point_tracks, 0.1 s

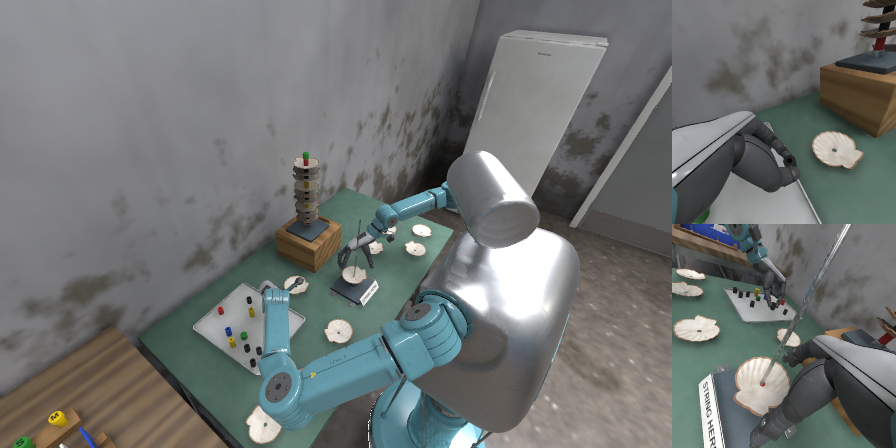R 78 159 1166, -3 93 36, -100 -1 -5, 96, tips 15 -12 123, 24 102 126, 7 106 125. L -192 248 1060, 26 44 86, 81 38 -44, 5, tips 15 -32 124, 16 -58 125, 7 -45 63. Base. Camera 930, 4 -79 -61
0: (357.1, 235.6, 1.124)
1: (370.5, 264.6, 1.169)
2: (340.3, 264.5, 1.164)
3: (0.015, -0.012, 0.123)
4: (0.024, 0.102, 0.126)
5: (0.007, 0.106, 0.125)
10: (263.6, 285.3, 0.957)
11: (282.2, 296.4, 1.054)
12: (276.9, 292.9, 1.065)
13: (0.015, -0.032, 0.124)
14: (0.016, -0.058, 0.125)
15: (0.007, -0.045, 0.063)
base: (0.000, 0.000, 0.000)

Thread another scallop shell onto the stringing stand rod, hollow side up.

0: (360.9, 228.2, 1.142)
1: (373.9, 256.7, 1.190)
2: (344.2, 256.5, 1.185)
3: (0.015, -0.011, 0.123)
4: (0.024, 0.106, 0.124)
10: (270.3, 272.0, 0.945)
11: (289.1, 285.4, 1.040)
12: (285.3, 282.2, 1.050)
13: (0.016, -0.044, 0.120)
14: (0.018, -0.046, 0.121)
